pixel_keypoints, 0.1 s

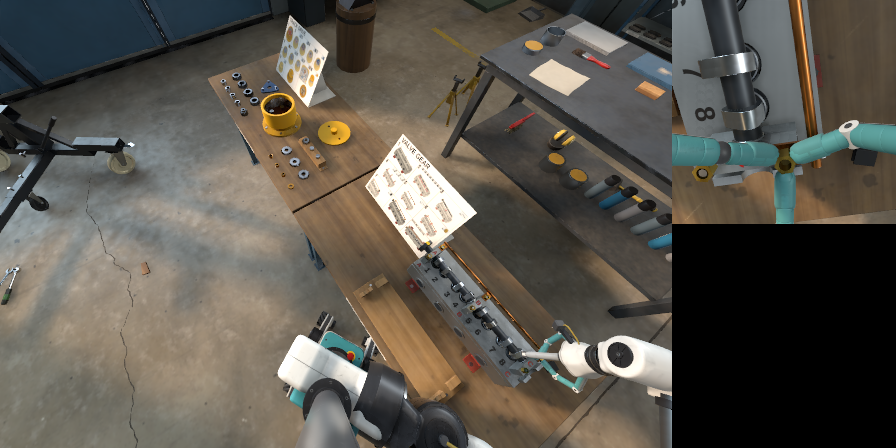R 583 394 744, 0 45 89, 99 11 -5, 10, tips 0 -11 168, 11 6 168, -10 7 168. Base. Camera 1016, -1 -45 -89

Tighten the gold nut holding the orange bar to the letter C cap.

R728699501692693505699701498t500506495i491495493m508494494 B500500500
